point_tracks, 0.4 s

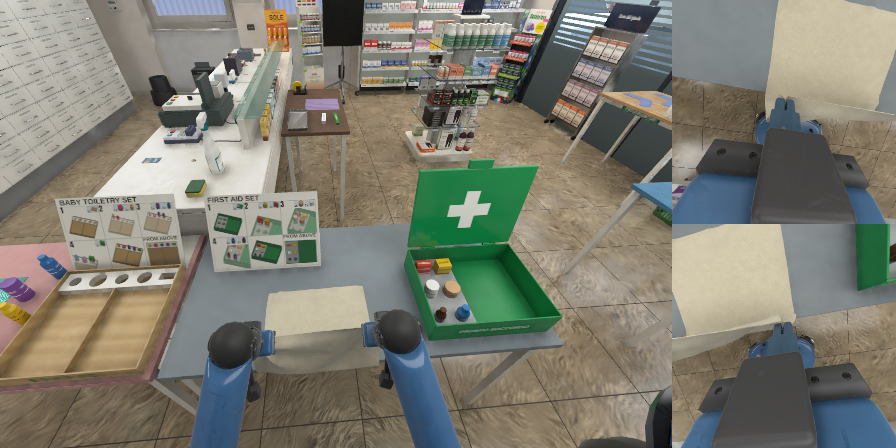R 104 282 688, -4 40 92, 100 -6 6, 2. L -185 298 671, -3 40 91, 100 -6 6, 2. Base. Camera 1649, 0 -73 -68
0: (385.8, 332.0, 0.578)
1: (371.8, 333.9, 0.687)
2: (380.2, 333.2, 0.689)
10: (247.7, 343.3, 0.561)
11: (265.1, 342.7, 0.671)
12: (256.0, 343.4, 0.670)
base: (0.000, 0.000, 0.000)

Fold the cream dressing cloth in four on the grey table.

0: (376.4, 304.7, 0.669)
1: (366.2, 314.2, 0.773)
2: (373.1, 313.6, 0.774)
10: (256.6, 314.5, 0.649)
11: (270.0, 322.4, 0.754)
12: (262.1, 323.1, 0.753)
